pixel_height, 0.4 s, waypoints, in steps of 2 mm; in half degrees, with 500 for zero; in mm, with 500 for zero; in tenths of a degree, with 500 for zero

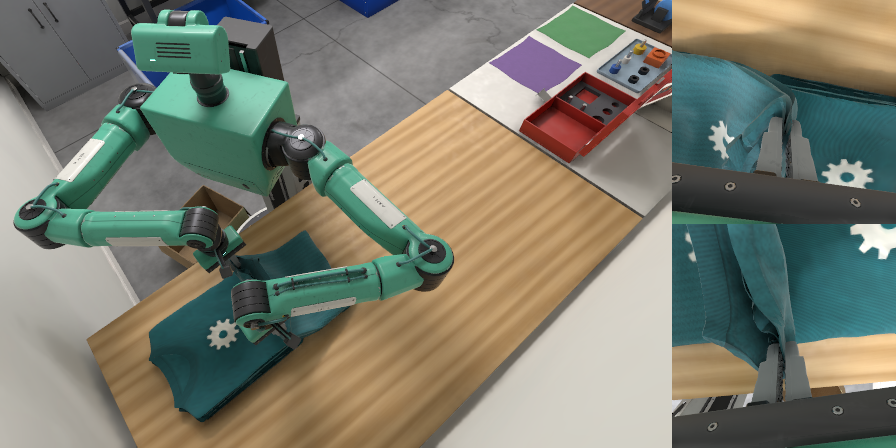R -331 931 444, 6 100 5, -77 8 -63, 4. L -197 928 271, 6 100 5, -78 8 -62, 5. Base. Camera 1900, -6 86 51, 100 7 0

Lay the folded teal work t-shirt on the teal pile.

R183301481518500478496 L224371482518500478495 B500500500
